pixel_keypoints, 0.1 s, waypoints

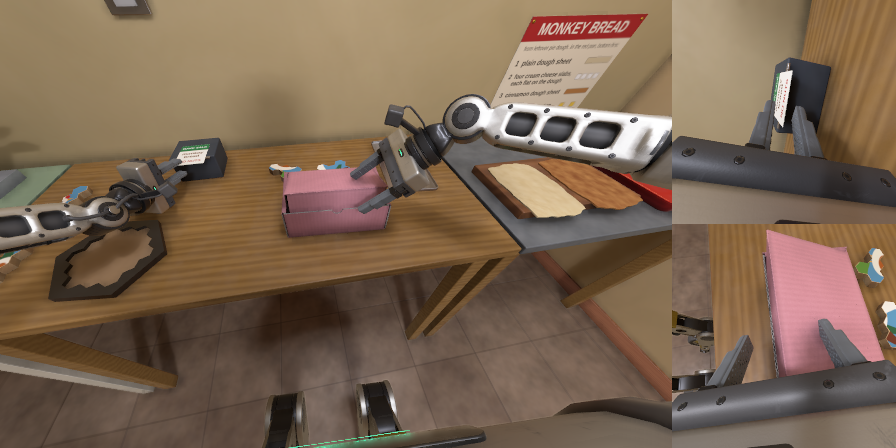R 51 -69 459, -72 43 54, -14 -86 50, 79. L -401 -141 568, 11 -61 79, -2 79 61, 22. Base. Head -6 48. Camera 1213, 0 -67 -74

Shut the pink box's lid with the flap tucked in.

R576405518529483518520430511 L305451499345427499339404499 B501500500
